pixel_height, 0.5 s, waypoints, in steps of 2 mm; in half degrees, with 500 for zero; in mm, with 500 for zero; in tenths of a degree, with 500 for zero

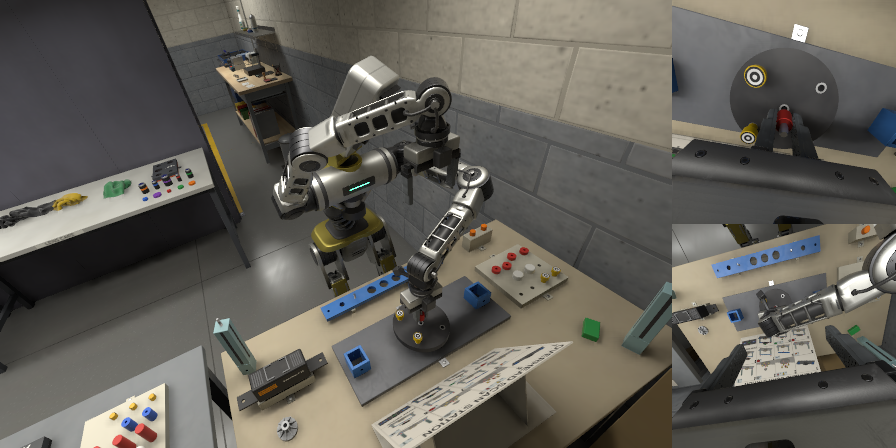R 155 416 615, 0 100 0, 90 0 44, 110. L 126 824 560, 0 100 0, 90 0 43, 20. Base. Camera 1685, -10 61 78, 99 16 0

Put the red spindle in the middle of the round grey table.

R429188635 L420316425500499500489 B500500500
